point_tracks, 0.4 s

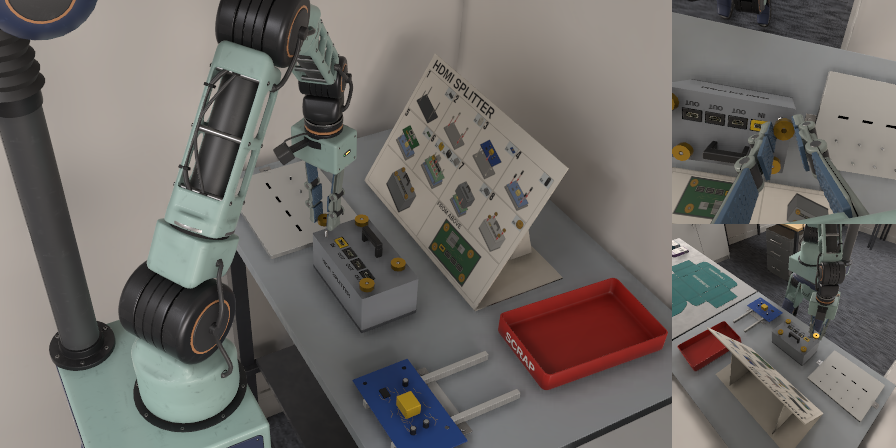R -20 -18 1558, 0 76 65, -80 -39 46, 25. Base. Camera 1970, 0 -77 -64
0: (323.1, 157.5, 1.480)
1: (333.9, 217.5, 1.548)
2: (313.8, 207.7, 1.569)
base: (0.000, 0.000, 0.000)

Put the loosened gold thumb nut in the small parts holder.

0: (295.1, 126.2, 1.507)
1: (304.7, 186.8, 1.574)
2: (289.8, 177.5, 1.595)
